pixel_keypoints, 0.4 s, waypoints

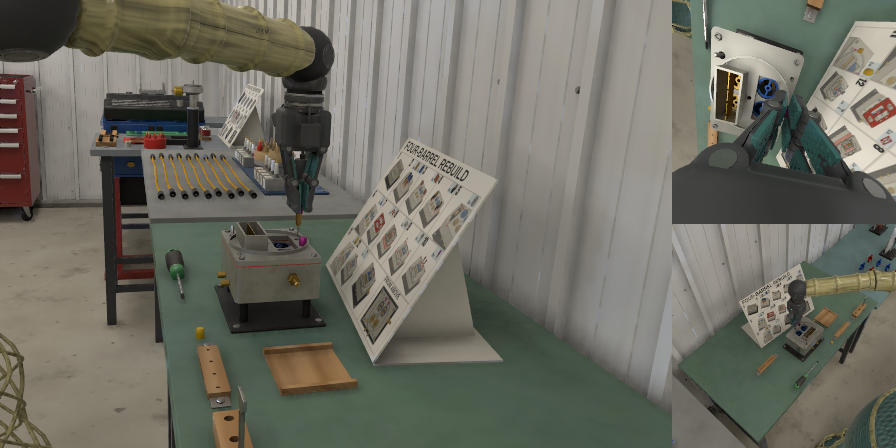R -60 -41 1062, -6 96 26, 95 -2 30, 6. Base. Camera 413, 6 -97 -26

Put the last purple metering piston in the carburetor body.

R466353498457463499469463497 B500500500
